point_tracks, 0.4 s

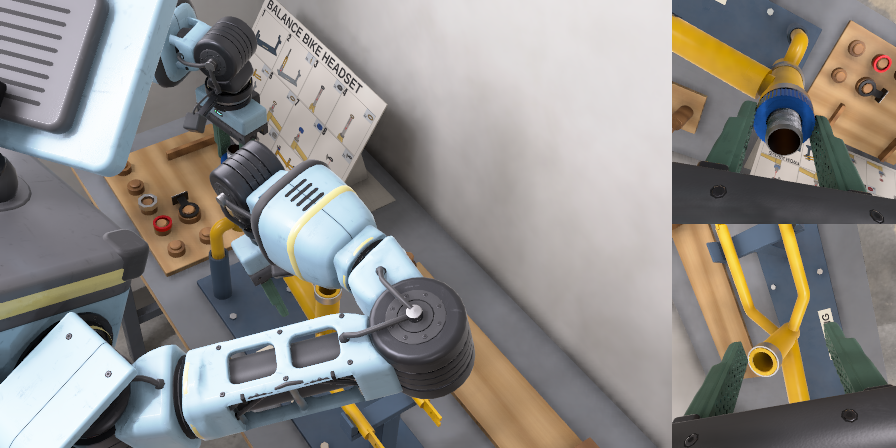R -42 91 1208, 30 70 65, -86 50 -14, 65. L -158 -104 1418, -1 69 73, -71 -52 48, 45. Base. Camera 1276, 2 -69 -73
0: (273.2, 229.0, 1.130)
1: (331.1, 274.8, 1.214)
2: (276.8, 307.0, 1.202)
10: (229.3, 97.3, 1.331)
11: (221.5, 147.3, 1.434)
12: (248.8, 167.4, 1.403)
base: (0.000, 0.000, 0.000)

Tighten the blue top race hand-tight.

0: (272.9, 228.8, 1.130)
1: (330.9, 274.6, 1.214)
2: (276.6, 306.8, 1.202)
10: (228.8, 97.2, 1.331)
11: (218.7, 145.5, 1.437)
12: (250.9, 169.2, 1.400)
